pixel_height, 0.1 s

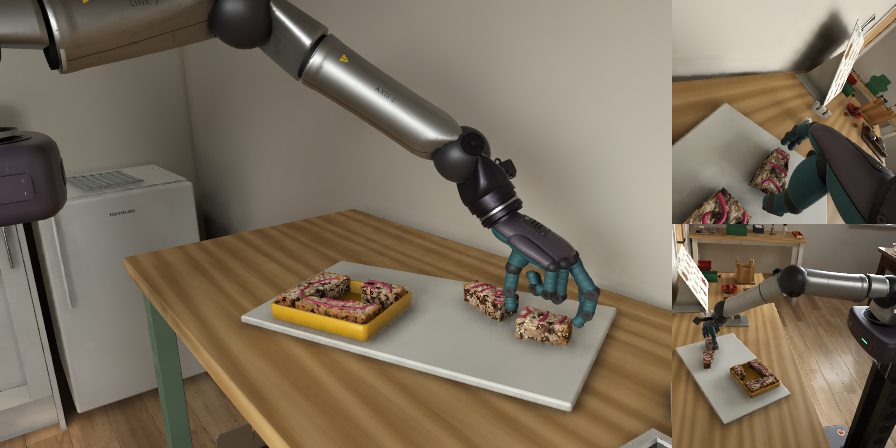R 263 332 706, 0 100 0, 82 0 -58, 76, tips 15 1 124, 24 92 125, 7 92 125, -10 40 66, -22 39 60. Camera 386, -2 27 96, 100 6 0

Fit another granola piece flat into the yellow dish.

R544312046500500500499t500500500i500500500m500500500r500500500l500500500
